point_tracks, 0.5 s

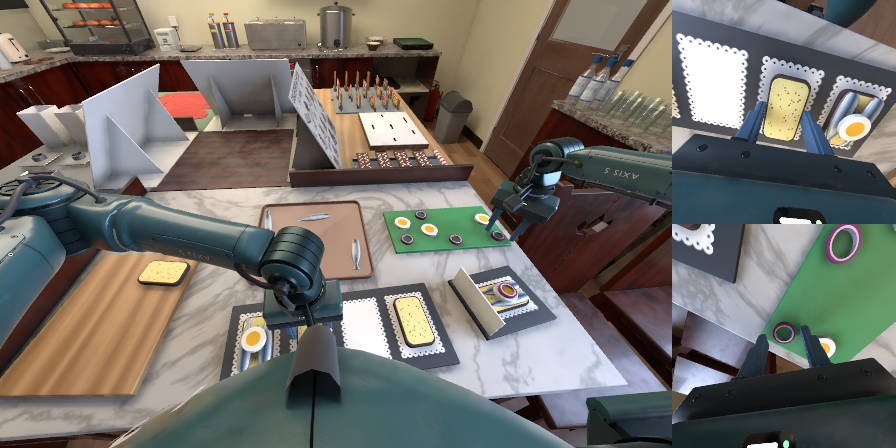R 419 17 598, 0 71 71, -76 -46 46, 46. L -46 188 423, 1 70 71, -99 10 -9, 49. Base. Camera 469, 0 -71 -71
0: (527.9, 191.7, 0.513)
1: (515.2, 236.0, 0.583)
2: (487.1, 223.8, 0.613)
10: (301.4, 295.4, 0.337)
11: (289.4, 331.0, 0.420)
12: (328.3, 325.4, 0.426)
base: (0.000, 0.000, 0.000)

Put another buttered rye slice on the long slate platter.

0: (525.3, 195.4, 0.520)
1: (508.9, 236.8, 0.595)
2: (489.2, 228.1, 0.616)
10: (301.8, 298.4, 0.344)
11: (285.1, 333.5, 0.425)
12: (332.8, 327.0, 0.432)
